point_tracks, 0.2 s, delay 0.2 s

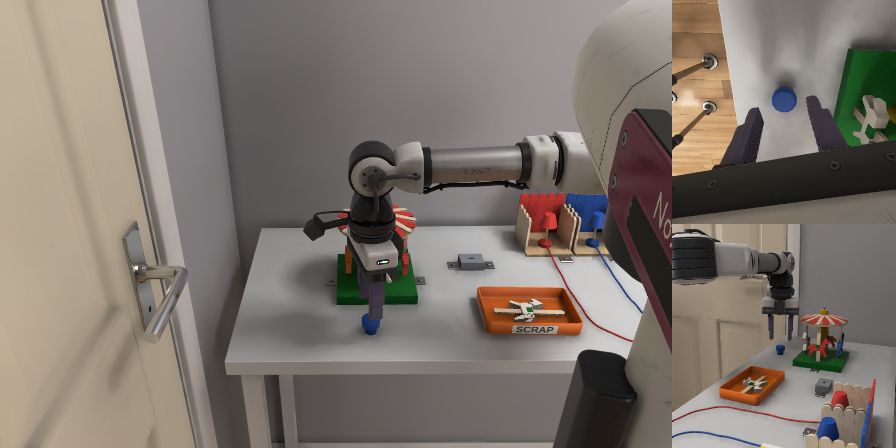R 54 121 865, 2 88 47, -23 -46 86, 47. Camera 1383, -2 -88 -48
0: (370.4, 233.5, 0.808)
1: (375.6, 312.8, 0.836)
2: (363.4, 288.3, 0.893)

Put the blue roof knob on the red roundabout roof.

0: (370.7, 243.3, 0.816)
1: (375.1, 320.3, 0.847)
2: (364.1, 297.6, 0.899)
